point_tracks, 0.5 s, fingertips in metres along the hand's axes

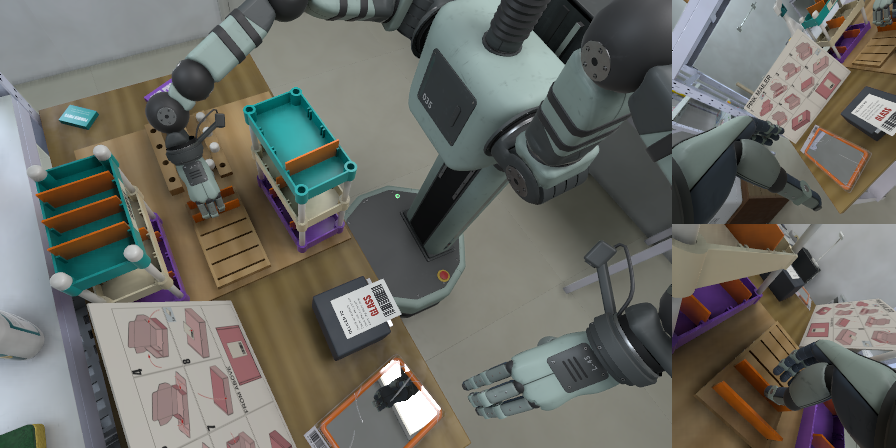R -252 -44 784, -8 43 90, 46 82 -35, 16, tips 13 25 105, 18 53 106, 3 54 105, -10 54 102. L 201 174 445, -8 43 90, 91 -33 24, 81, tips 13 10 103, 18 -89 104, 3 -89 105, -11 -90 102. Base. Camera 1576, 8 -44 -90
0: (200.2, 169.9, 0.676)
1: (211.3, 195.2, 0.791)
2: (217.2, 209.0, 0.778)
3 thumb: (0.013, 0.025, 0.105)
4 index: (0.018, 0.053, 0.106)
5 middle: (0.003, 0.054, 0.105)
6 ring: (-0.010, 0.054, 0.102)
10: (570.5, 358.8, 0.337)
11: (538.6, 352.2, 0.457)
12: (470.4, 388.7, 0.433)
13 thumb: (0.013, 0.010, 0.103)
14 index: (0.018, -0.089, 0.104)
15 middle: (0.003, -0.089, 0.105)
16 ring: (-0.011, -0.090, 0.102)
base: (0.000, 0.000, 0.000)

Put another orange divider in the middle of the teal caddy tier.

0: (203.0, 177.8, 0.697)
1: (214.1, 203.0, 0.810)
2: (218.5, 213.2, 0.800)
3 thumb: (0.013, 0.029, 0.105)
4 index: (0.018, 0.050, 0.105)
5 middle: (0.003, 0.050, 0.105)
6 ring: (-0.010, 0.050, 0.102)
10: (570.2, 358.6, 0.337)
11: (538.5, 352.1, 0.457)
12: (470.2, 388.7, 0.433)
